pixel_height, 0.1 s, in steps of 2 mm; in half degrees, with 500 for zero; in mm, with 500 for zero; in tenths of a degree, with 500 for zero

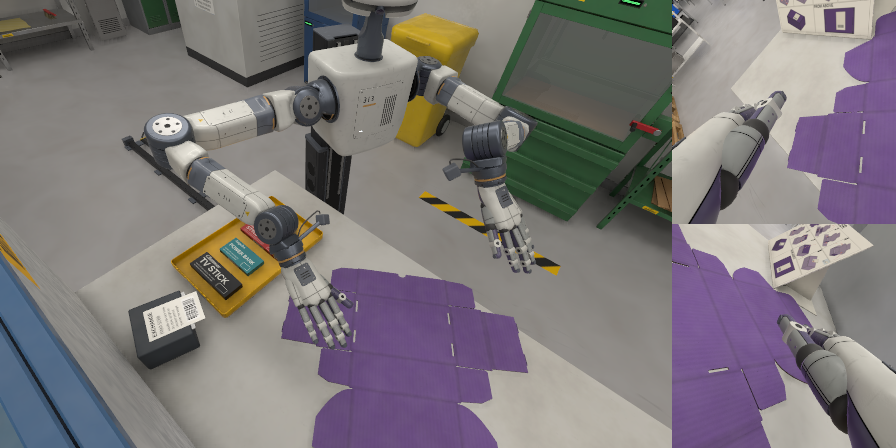R 14 692 353, 13 98 -17, 58 -21 -79, 30, tips 60 101 75, 26 140 101, 5 152 103, -17 144 99, -39 121 88. L 366 558 469, 0 100 0, -53 0 85, 28, tips 56 -104 75, 26 -141 101, 5 -153 102, -18 -145 98, -39 -121 88. Base. Camera 1663, 6 74 67, 100 -8 0

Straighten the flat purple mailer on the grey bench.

R318312483500500501499t496502499i501503496m500501499r500501499l499503496 L477241549500502500500t500500500i501498497m500500500r500500500l500498497
